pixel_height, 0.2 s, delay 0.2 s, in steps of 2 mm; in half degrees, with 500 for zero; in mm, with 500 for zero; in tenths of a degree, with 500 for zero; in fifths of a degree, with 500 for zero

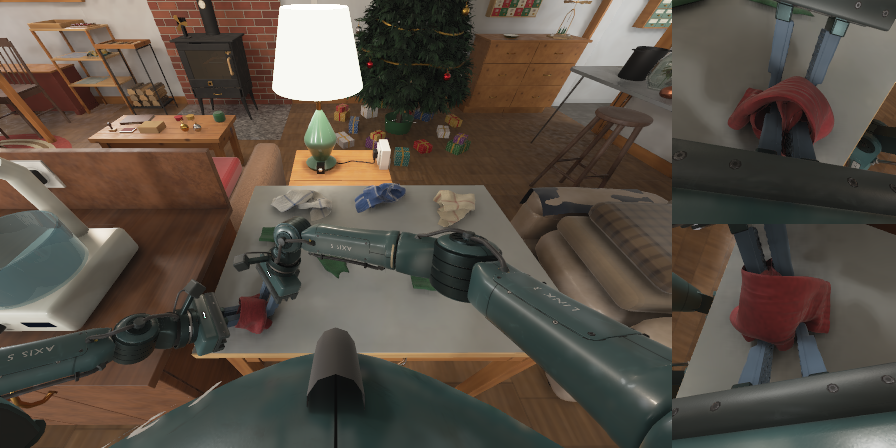R -163 543 274, -38 88 -27, -58 0 81, 26. L -194 542 256, 68 55 48, 58 0 -82, 7. Base. Head 0 45. Camera 1324, 0 71 71, 100 0 0

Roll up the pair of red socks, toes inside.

R265304390500500500499 L250311391500500500515 B500500500
